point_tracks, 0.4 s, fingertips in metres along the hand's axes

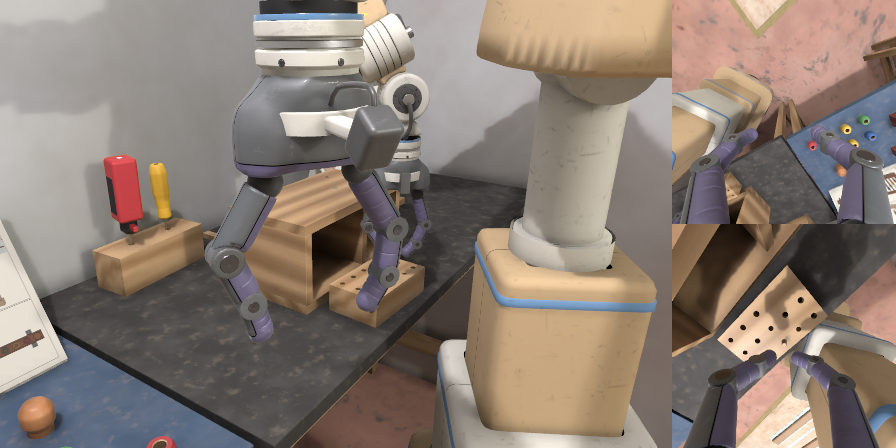R 94 39 821, 0 94 35, 99 -4 12, 17, tips 0 -17 147, 0 16 147. L -13 53 342, 1 94 35, -89 17 -42, 62, tips 0 39 146, 0 -39 146. Base. Camera 430, 0 -93 -36
0: (398.0, 173.6, 0.779)
1: (383.3, 248.1, 0.819)
2: (406.1, 246.9, 0.823)
3 thumb: (0.000, -0.017, 0.147)
4 index: (0.000, 0.016, 0.147)
10: (310.6, 120.2, 0.300)
11: (256.0, 319.4, 0.325)
12: (368.9, 290.2, 0.360)
13 thumb: (0.000, 0.039, 0.146)
14 index: (0.000, -0.039, 0.146)
base: (0.000, 0.000, 0.000)

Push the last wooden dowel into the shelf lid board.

0: (397.1, 192.8, 0.791)
1: (382.6, 265.3, 0.831)
2: (405.2, 264.1, 0.835)
4 index: (0.000, 0.017, 0.148)
10: (310.6, 120.1, 0.301)
11: (255.8, 319.4, 0.325)
12: (369.1, 290.1, 0.360)
13 thumb: (0.000, 0.040, 0.146)
14 index: (0.000, -0.039, 0.147)
